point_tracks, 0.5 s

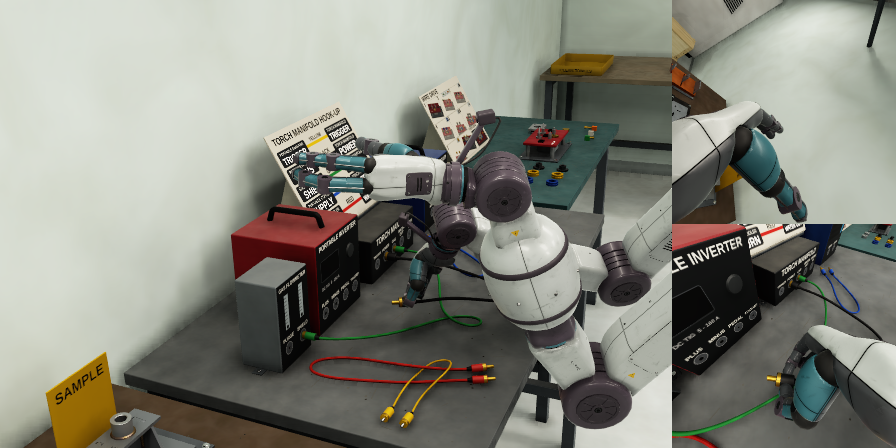R 157 183 1766, -38 92 11, 16 -6 99, 6, tips 23 39 133, 27 73 135, 9 56 78. L -1 -105 1198, -77 -29 57, 64 -28 71, 119, tips 21 14 152, 30 -130 154, 6 -130 154. Base. Camera 881, -4 -93 -36
0: (426.6, 256.1, 1.753)
1: (404.9, 306.0, 1.754)
2: (405.7, 304.2, 1.779)
3: (0.023, 0.039, 0.133)
4: (0.027, 0.073, 0.135)
5: (0.009, 0.056, 0.078)
10: (399.0, 173.6, 1.129)
11: (362.8, 143.8, 1.248)
12: (303.9, 164.2, 1.148)
13: (0.021, 0.014, 0.152)
14: (0.030, -0.130, 0.154)
15: (0.006, -0.130, 0.154)
base: (0.000, 0.000, 0.000)

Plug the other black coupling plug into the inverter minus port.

0: (408.9, 262.7, 1.758)
1: (383.0, 308.8, 1.777)
2: (386.8, 308.0, 1.795)
3: (0.028, 0.057, 0.125)
4: (0.030, 0.057, 0.127)
10: (399.0, 173.9, 1.129)
11: (362.8, 144.0, 1.247)
12: (303.9, 164.5, 1.148)
13: (0.021, 0.013, 0.152)
